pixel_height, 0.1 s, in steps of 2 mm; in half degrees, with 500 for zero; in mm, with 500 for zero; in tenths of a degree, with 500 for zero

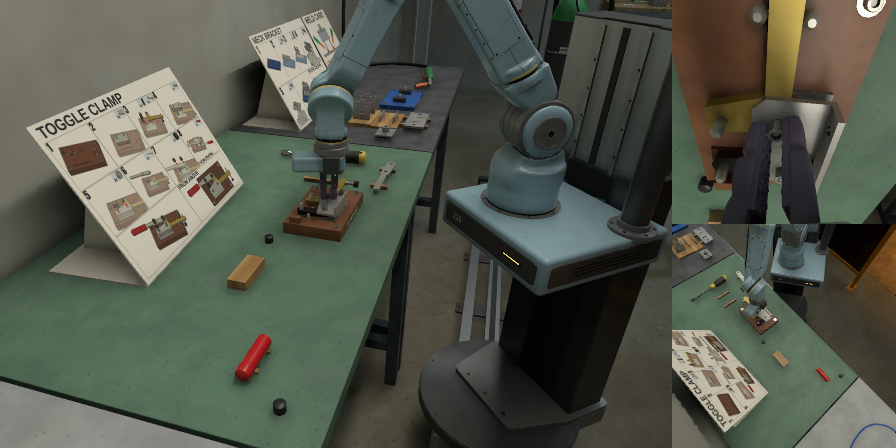R -7 460 952, 0 100 0, 100 0 2, 9. Base. Camera 1363, 0 49 87, 100 -1 0

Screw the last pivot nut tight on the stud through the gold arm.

R331192452501558499491 B500500500
